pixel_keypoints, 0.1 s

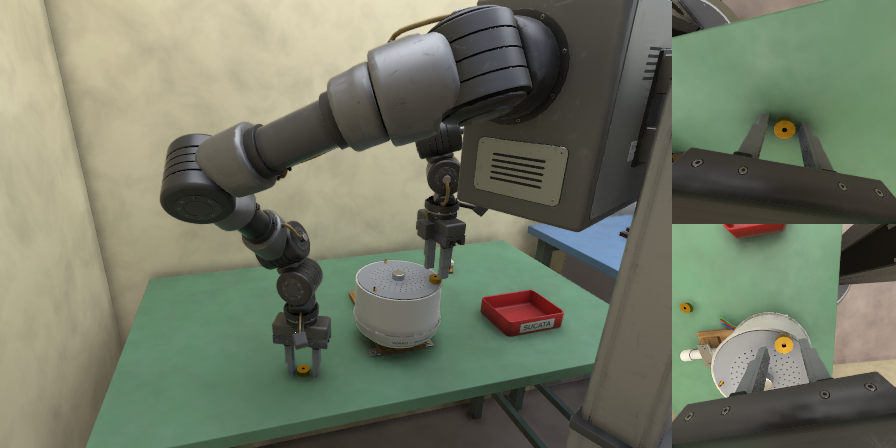R 218 95 884, 0 94 35, 35 32 -88, 42. L -68 304 854, 0 94 35, -98 -6 17, 42. Base. Camera 596, 0 -94 -35

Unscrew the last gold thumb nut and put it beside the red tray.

R602496506 L465641500453711500481716500 B500500500
